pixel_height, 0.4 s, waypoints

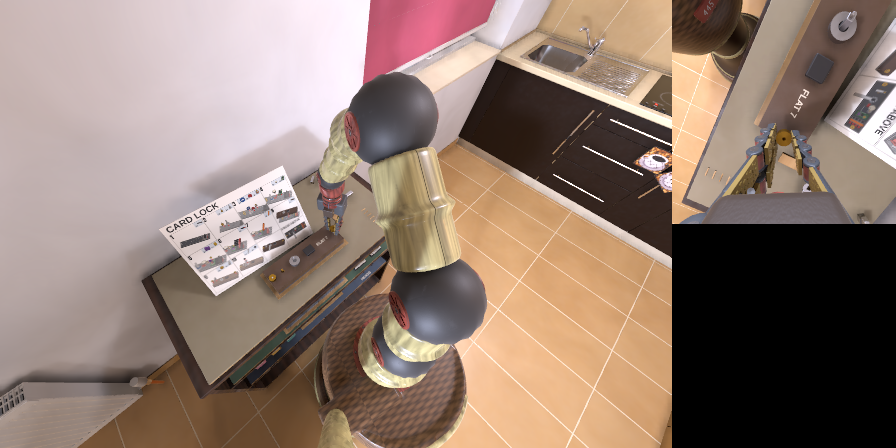R -9 809 503, 1 100 -1, -95 1 31, 22. Base. Camera 905, 0 84 54, 100 0 0

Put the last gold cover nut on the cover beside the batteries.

R332227090500500500492
